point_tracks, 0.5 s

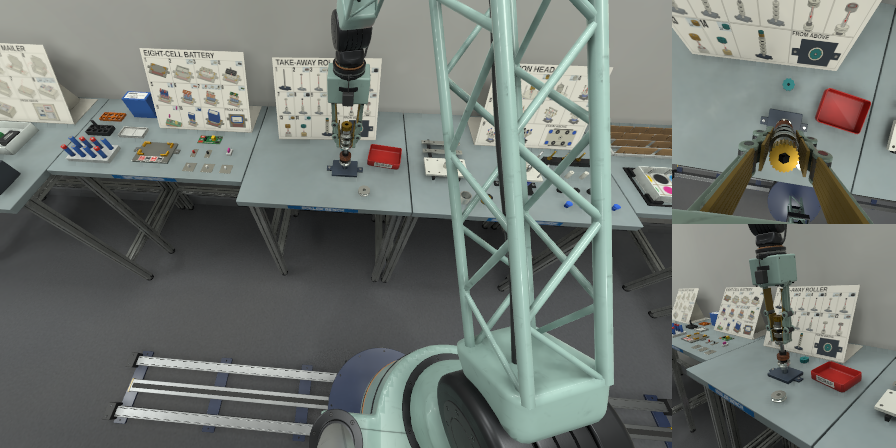R 36 -299 941, 0 53 85, 100 4 -2, 42. Camera 788, 0 -53 -85
0: (346.4, 108.0, 0.839)
1: (336.3, 138.1, 0.941)
2: (353.9, 138.6, 0.940)

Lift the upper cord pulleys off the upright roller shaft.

0: (347.1, 79.7, 0.764)
1: (337.8, 116.0, 0.866)
2: (353.6, 116.4, 0.865)
